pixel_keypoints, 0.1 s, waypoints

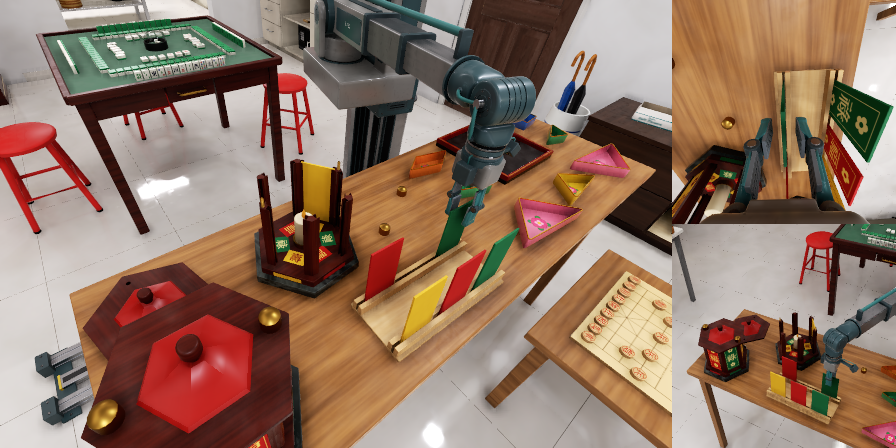R 251 -23 677, -3 74 68, 58 56 -59, 30. Base. Camera 577, 5 -72 -69

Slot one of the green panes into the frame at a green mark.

R641407502618479489627487515 B500500500
